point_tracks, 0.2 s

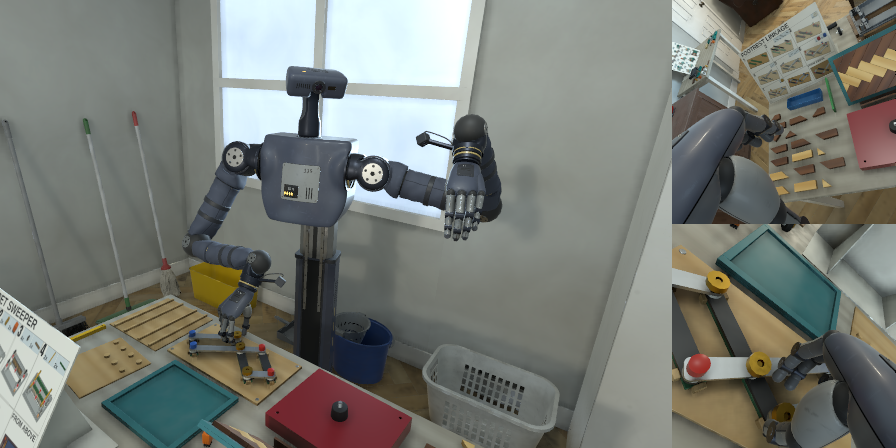R -285 325 1143, -6 95 30, -54 22 -81, 36, tips 12 19 125, 24 70 125, 6 70 125, -10 40 66, -21 39 59. L 248 3 854, -6 95 30, 27 -28 92, 96, tips 15 12 123, 21 -106 124, 4 -106 125, -13 -107 122, -28 -104 102. Base. Camera 718, 6 -95 -30
0: (235.9, 298.1, 1.107)
1: (243.6, 330.8, 1.166)
2: (229.1, 339.7, 1.120)
3: (0.012, 0.019, 0.125)
4: (0.024, 0.070, 0.125)
5: (0.006, 0.070, 0.125)
6: (-0.010, 0.040, 0.066)
7: (-0.021, 0.039, 0.059)
10: (458.4, 169.1, 0.818)
11: (449.8, 217.1, 0.908)
12: (449.9, 232.2, 0.800)
13: (0.015, 0.012, 0.123)
14: (0.021, -0.106, 0.124)
15: (0.004, -0.106, 0.125)
16: (-0.013, -0.107, 0.122)
17: (-0.028, -0.104, 0.102)
base: (0.000, 0.000, 0.000)

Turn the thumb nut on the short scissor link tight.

0: (245.9, 296.3, 1.122)
1: (252.3, 329.2, 1.179)
2: (240.0, 336.8, 1.138)
3: (0.017, 0.026, 0.124)
4: (0.024, 0.069, 0.125)
6: (-0.010, 0.040, 0.065)
7: (-0.022, 0.039, 0.060)
10: (458.9, 169.7, 0.816)
11: (450.1, 217.7, 0.906)
12: (450.3, 233.0, 0.799)
